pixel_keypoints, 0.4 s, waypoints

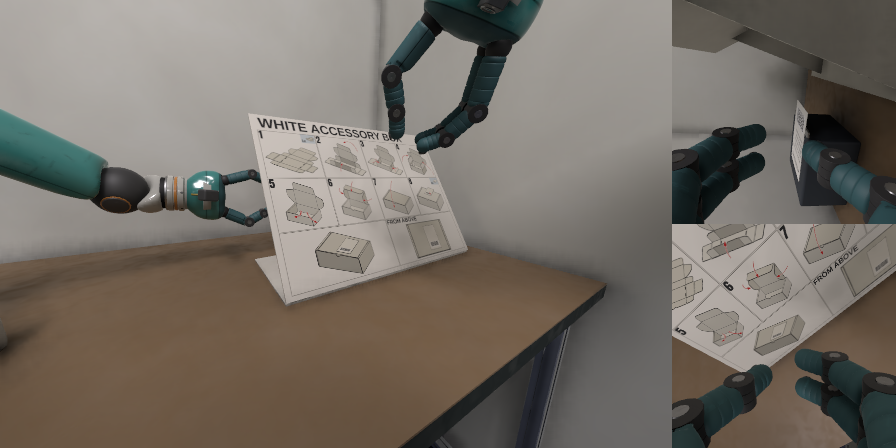R 88 -105 255, -30 72 63, 94 33 6, 16, tips 0 -17 145, 12 16 146, -12 16 146. L -141 -54 477, 85 0 53, -8 99 14, 26, tips 0 22 146, 12 -21 147, -12 -21 146. Base. Head 0 12. Camera 967, 0 -98 -21

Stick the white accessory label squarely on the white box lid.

R652146500559351500592370501t500500500i500500500m500500500 L411492649465497618464473617t500500500i500500500m500500501 E499501
